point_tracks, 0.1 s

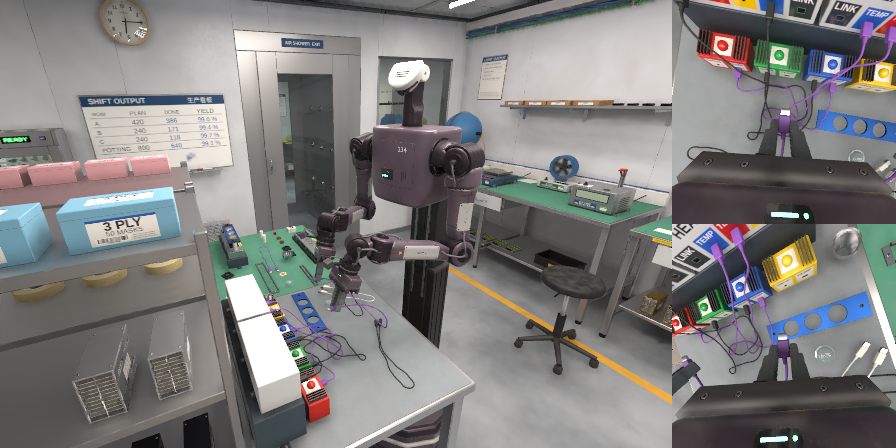R -67 197 1194, -20 98 7, -18 -11 98, 16. L 0 261 1024, -30 93 20, -49 -33 81, 16. Base. Camera 790, -2 -93 -36
0: (323.3, 244.7, 1.185)
1: (317.5, 277.3, 1.176)
2: (316.3, 274.7, 1.211)
10: (346.5, 270.7, 1.001)
11: (332.1, 301.7, 1.039)
12: (337.6, 307.7, 1.010)
base: (0.000, 0.000, 0.000)

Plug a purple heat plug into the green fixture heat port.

0: (323.4, 244.8, 1.184)
1: (317.3, 276.9, 1.183)
2: (316.7, 275.4, 1.203)
10: (346.7, 271.0, 0.999)
11: (333.4, 303.3, 1.031)
12: (336.5, 306.6, 1.015)
base: (-0.005, -0.003, -0.023)
